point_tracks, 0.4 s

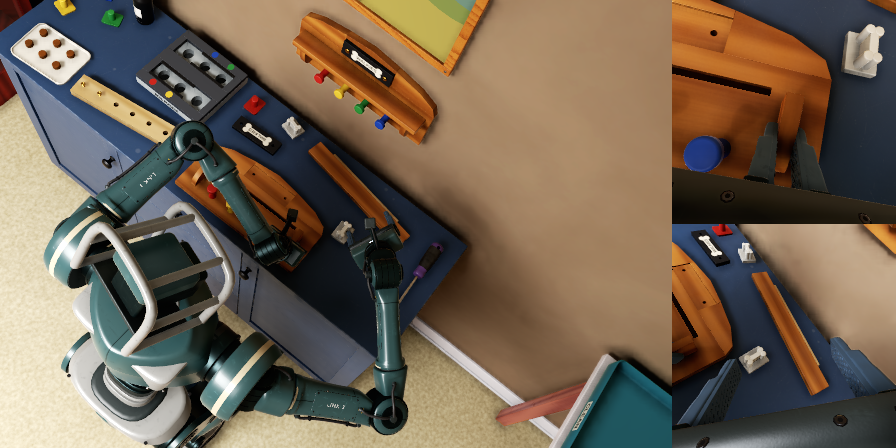R 79 6 1605, -13 -47 87, 87 -47 -13, 90. L -115 51 1746, 17 -3 99, 79 60 -11, 14. Base. Camera 1671, 16 -38 -91
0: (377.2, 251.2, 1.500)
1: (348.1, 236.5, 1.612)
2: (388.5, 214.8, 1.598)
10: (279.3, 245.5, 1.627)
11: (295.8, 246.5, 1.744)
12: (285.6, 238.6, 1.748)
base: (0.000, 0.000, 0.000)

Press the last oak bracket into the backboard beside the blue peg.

0: (376.9, 251.0, 1.498)
1: (347.9, 236.2, 1.610)
2: (388.3, 214.5, 1.595)
10: (278.4, 245.5, 1.629)
11: (292.7, 245.7, 1.746)
12: (286.7, 240.9, 1.748)
